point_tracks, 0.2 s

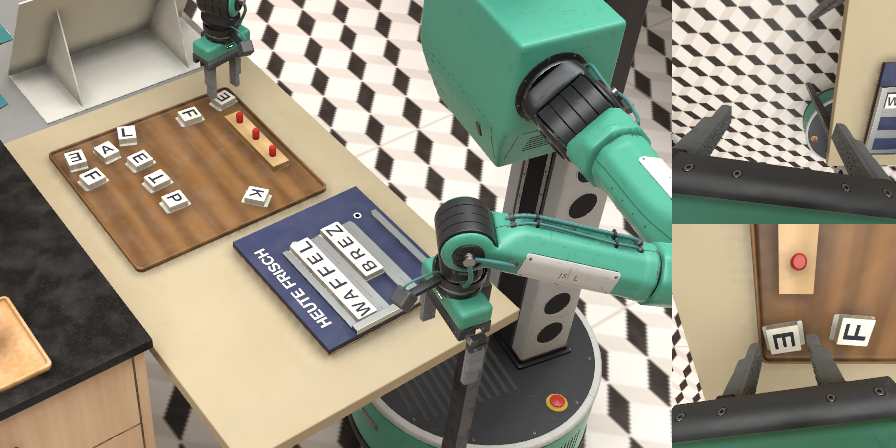R -226 -278 2246, -4 72 69, -70 47 -53, 49. L 153 162 1525, -3 72 69, -40 -64 65, 110. Base. Camera 1421, 4 -72 -69
0: (220.4, 34.4, 2.164)
1: (235.3, 77.6, 2.265)
2: (209.3, 91.6, 2.228)
10: (456.4, 281.6, 1.442)
11: (425.4, 308.7, 1.567)
12: (470.1, 376.9, 1.483)
base: (0.000, 0.000, 0.000)

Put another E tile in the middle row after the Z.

0: (220.1, 37.5, 2.169)
1: (234.9, 80.5, 2.270)
2: (209.1, 94.6, 2.234)
10: (456.3, 281.5, 1.442)
11: (425.2, 308.6, 1.567)
12: (470.0, 376.7, 1.483)
